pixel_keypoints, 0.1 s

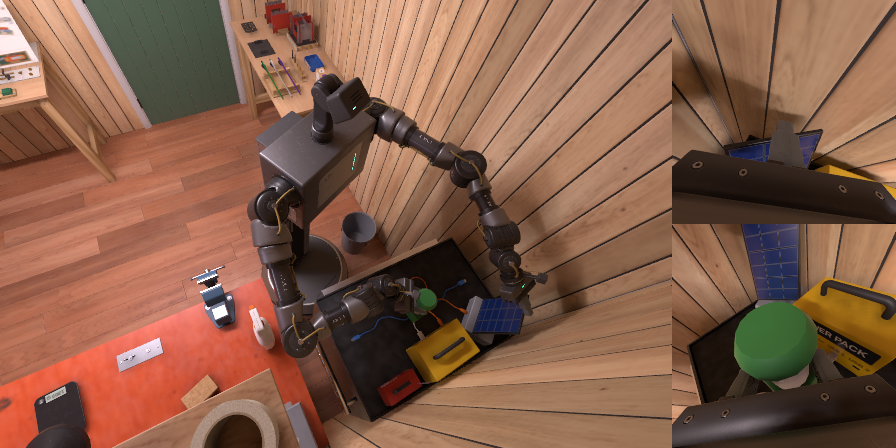R 309 281 1162, 78 37 50, -11 87 -47, 58. L 624 284 1060, 48 85 21, -77 52 -36, 0. Base. Camera 1280, 9 -47 -88

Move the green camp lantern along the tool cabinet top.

R572586516593586514594612519 L676584500 B500500500
